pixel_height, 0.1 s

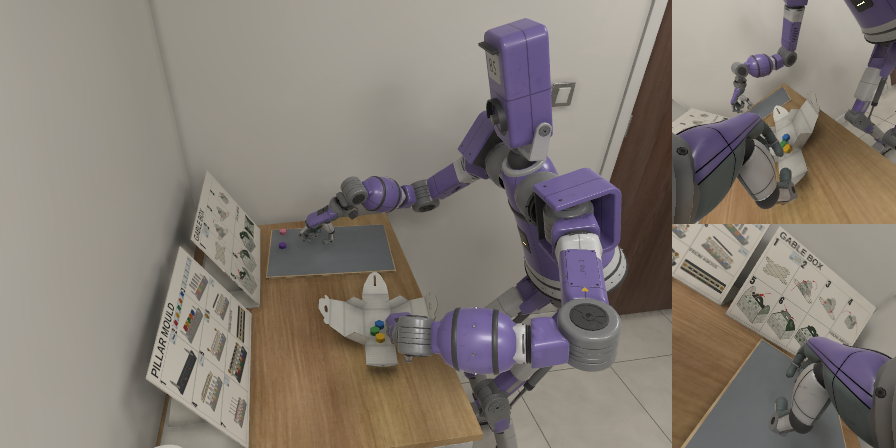R -88 869 1241, -11 99 0, -99 -11 -2, 20, tips 17 23 106, 17 72 108, 6 43 74, -10 40 66. L 135 830 756, -1 99 14, 9 14 -98, 10, tips 18 -29 106, 18 -65 108, 6 -43 74, -10 -40 66. Base. Camera 948, -2 54 84, 100 3 0

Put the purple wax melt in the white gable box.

R316243078500500500499t500500500i500500500m500500500r500500500 L405351117500500500501t500500500i500500500m500500500r500500500 B502489500
